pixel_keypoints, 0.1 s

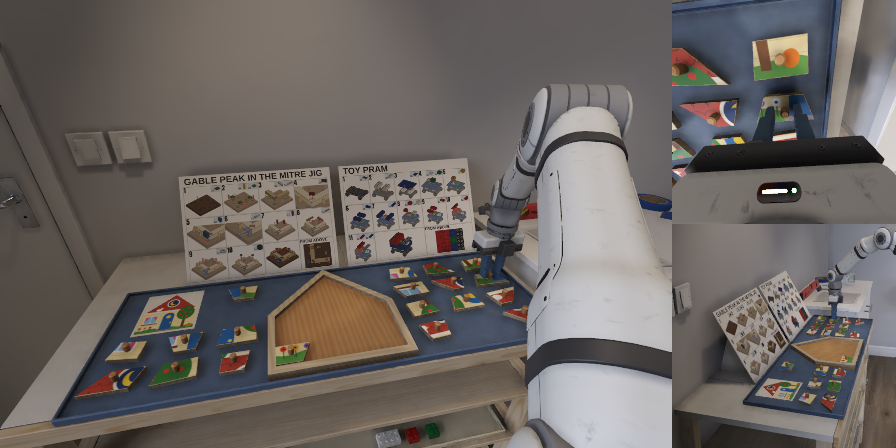R 415 129 845, 2 89 46, 98 -10 16, 26. Camera 548, -1 -89 -47

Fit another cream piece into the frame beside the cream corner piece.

R662513501648571504655570499
